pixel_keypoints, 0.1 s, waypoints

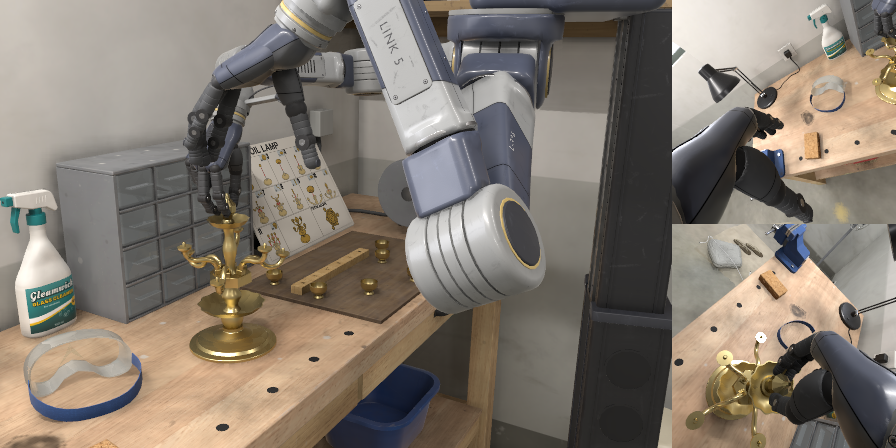R -185 -33 1114, 8 90 42, -44 41 -80, 21, tips 14 28 124, 24 63 126, 6 64 125, -10 41 58, -21 41 52. L -82 -74 701, 0 96 28, 96 8 -27, 96, tips 15 12 123, 21 -106 124, 4 -106 125, -13 -107 122, -28 -104 102. Base. Camera 536, 0 -96 -28

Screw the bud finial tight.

R375369508399467491384473510t503518495i498490497m500492497r500501498l500501499 L419223499474401499374393499 B500500500
